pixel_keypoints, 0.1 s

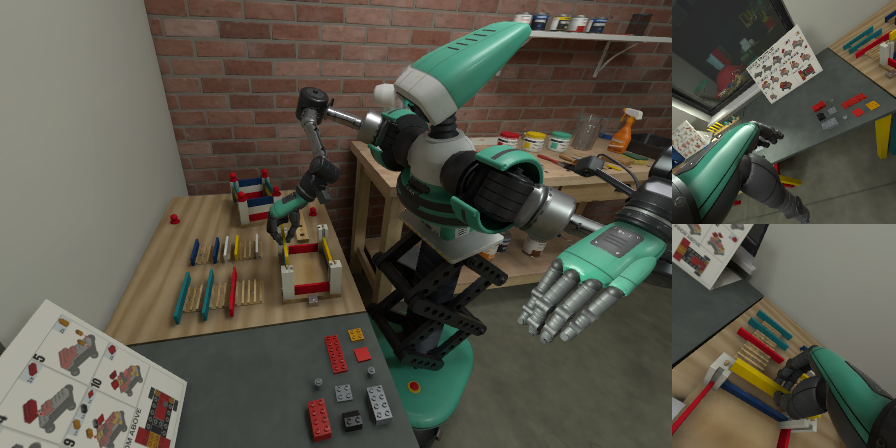R -143 41 863, -8 85 52, -97 4 -22, 3, tips 15 38 124, 24 56 125, 6 56 125, -10 42 56, -22 42 51. L 312 118 439, -3 86 51, 92 -18 35, 96, tips 15 12 123, 21 -106 124, 4 -106 125, -13 -107 122, -28 -104 102. Base. Camera 1385, 3 -86 -52

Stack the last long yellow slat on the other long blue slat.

R447465502451522501445523504t502516494i498492497m500493496r500500500l500500500
